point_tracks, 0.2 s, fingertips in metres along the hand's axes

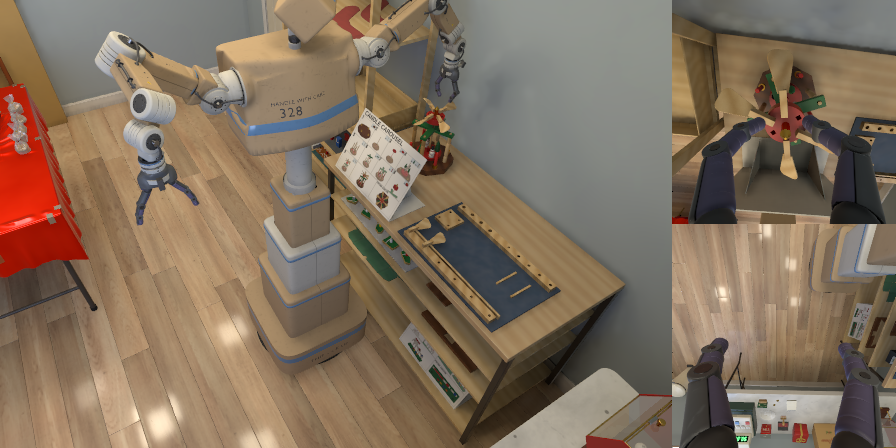R -440 -35 1265, -2 69 72, 86 -35 36, 126, tips 0 -74 146, 0 74 147. L 465 -544 2058, 1 67 74, 64 57 -52, 43, tips 0 30 146, 0 -30 147. Base. Camera 1417, 2 -70 -72
0: (155.7, 174.4, 1.179)
1: (138.9, 219.2, 1.239)
2: (194.1, 200.2, 1.292)
3 thumb: (0.000, -0.074, 0.146)
4 index: (0.000, 0.074, 0.147)
10: (448.8, 69.9, 1.969)
11: (449.8, 98.6, 2.042)
12: (438.6, 92.2, 2.075)
13 thumb: (0.000, 0.030, 0.146)
14 index: (0.000, -0.030, 0.147)
base: (0.000, 0.000, 0.000)

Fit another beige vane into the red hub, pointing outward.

0: (156.0, 173.5, 1.180)
1: (139.2, 218.4, 1.240)
2: (194.3, 199.4, 1.292)
10: (448.8, 69.9, 1.971)
11: (449.7, 98.6, 2.044)
12: (438.6, 92.2, 2.077)
14 index: (0.000, -0.031, 0.146)
base: (0.002, -0.002, 0.000)
